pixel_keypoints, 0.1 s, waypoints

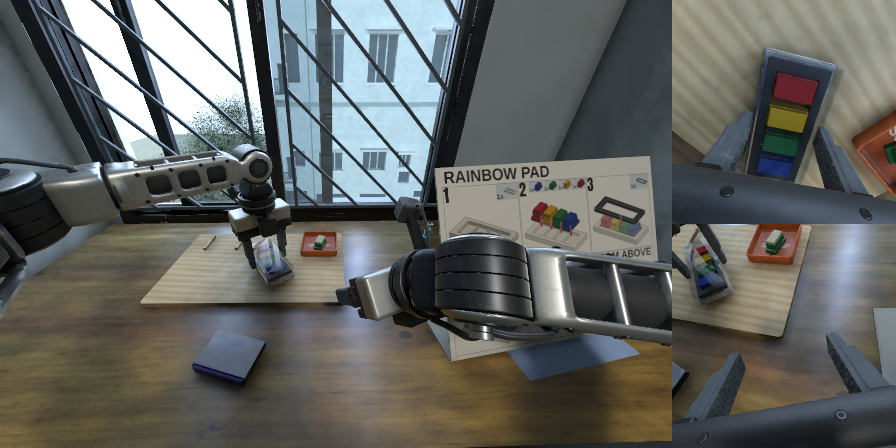R 51 99 380, -29 27 92, 91 -20 35, 80. L -152 72 538, 0 87 50, 80 -30 51, 59. Base. Camera 377, 0 -87 -50

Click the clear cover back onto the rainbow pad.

R575587501 L422469494445534490415551499 B500500500
